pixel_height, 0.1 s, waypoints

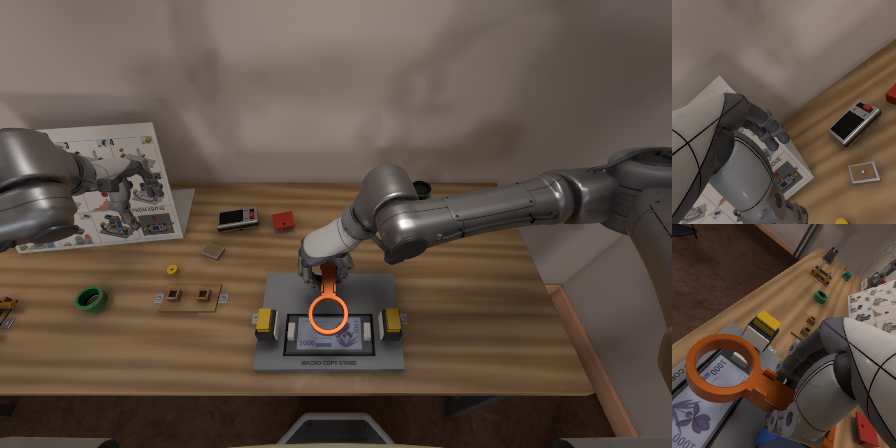R -21 544 287, 1 100 -6, -99 1 -10, 22, tips 14 24 134, 25 63 134, 8 62 134, -11 47 60. L -390 466 413, 0 100 0, -1 0 -100, 73, tips 11 -7 134, 25 -96 136, 7 -95 135, -11 -43 71. Base. Head 0 52. Camera 679, 0 78 62, 100 0 0

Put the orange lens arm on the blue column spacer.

R324278137495500500486t503530491i499490496m498487494r500500500 L145206212500501500501t500500500i500500500m500500500r500500500 B500499500
